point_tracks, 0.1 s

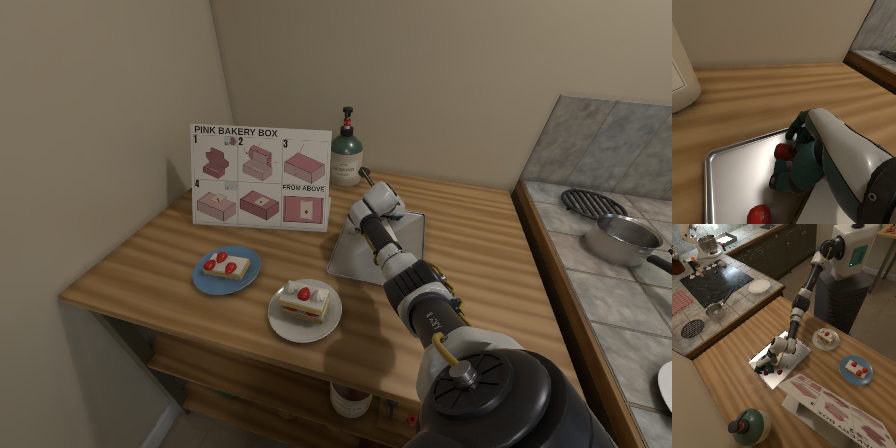R 152 -33 968, -24 43 87, 84 -35 41, 21, tips 17 22 106, 17 72 108, 7 44 75, -10 41 66, -21 39 60. Base. Head -45 37. Camera 1446, 3 -77 -63
0: (395.1, 194.8, 0.864)
1: (375.4, 215.3, 0.960)
2: (384.8, 211.2, 0.976)
3: (0.017, 0.022, 0.106)
4: (0.017, 0.072, 0.108)
5: (0.007, 0.044, 0.075)
6: (-0.010, 0.041, 0.066)
7: (-0.021, 0.039, 0.060)
base: (0.000, 0.000, 0.000)
head: (-0.778, 0.654)

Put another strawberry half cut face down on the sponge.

0: (395.0, 195.3, 0.865)
1: (377.4, 214.9, 0.964)
2: (382.8, 212.5, 0.974)
3: (0.017, 0.034, 0.106)
4: (0.018, 0.060, 0.108)
7: (-0.022, 0.039, 0.060)
base: (0.000, 0.000, 0.001)
head: (-0.776, 0.654)
